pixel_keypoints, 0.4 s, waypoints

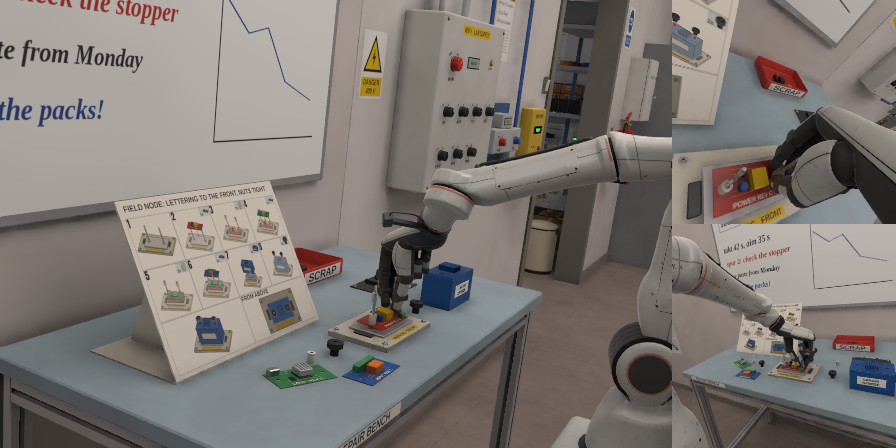R 119 156 1536, -11 96 26, -30 -28 91, 6, tips 22 53 177, 34 80 178, 9 81 178, -14 59 84, -31 58 76. Base. Camera 513, 10 -97 -21

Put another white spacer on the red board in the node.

R565529500562620490552604510t500479499i500517500m500517500r500497505l500499502 B500500500
